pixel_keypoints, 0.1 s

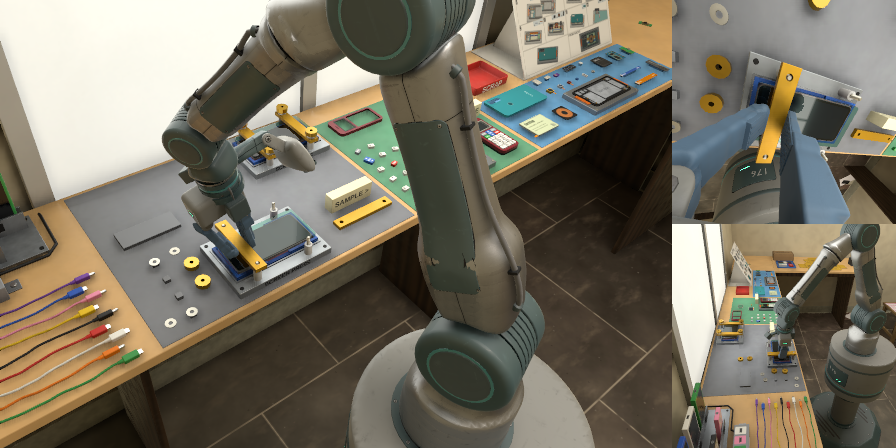R -154 26 991, 13 61 78, 77 -56 30, 20. Base. Camera 760, 6 -73 -68

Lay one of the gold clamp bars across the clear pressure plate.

R389456502401533503417516501
